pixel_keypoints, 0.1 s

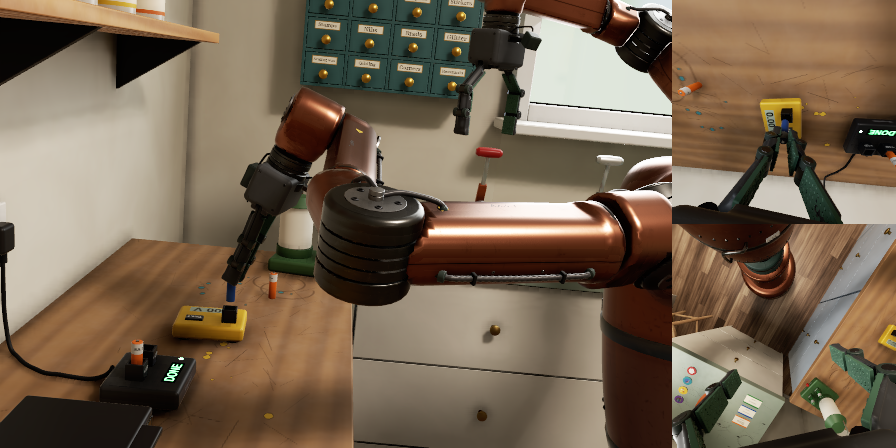R 271 -163 1265, -9 97 22, -72 9 -69, 138. L -155 71 1094, -45 84 30, -27 19 -94, 13. Camera 444, 9 -97 -22

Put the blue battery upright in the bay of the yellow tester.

L432475499398574505402569494
